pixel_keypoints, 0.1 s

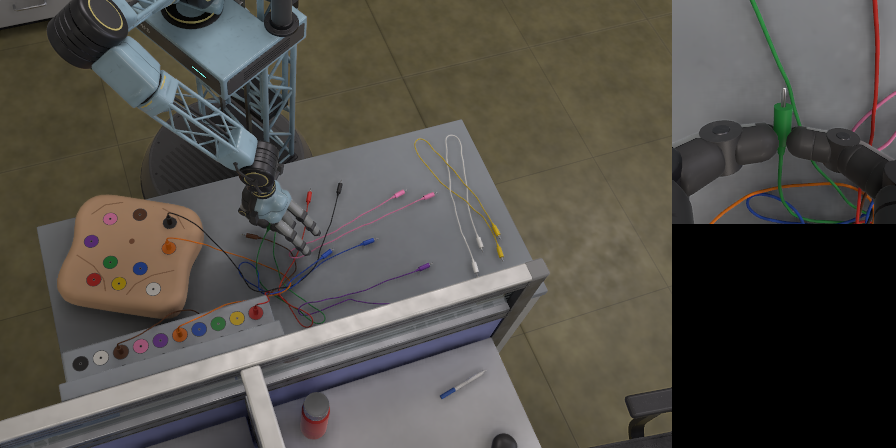R -167 8 2002, 2 51 86, 92 33 -21, 5, tips 0 -16 158, 30 114 165, 0 12 160, -30 115 165. Base. Camera 1811, 6 -48 -88

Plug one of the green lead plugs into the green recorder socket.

R429465498430501498437504498t500503499i500500500m500496498 B500500500
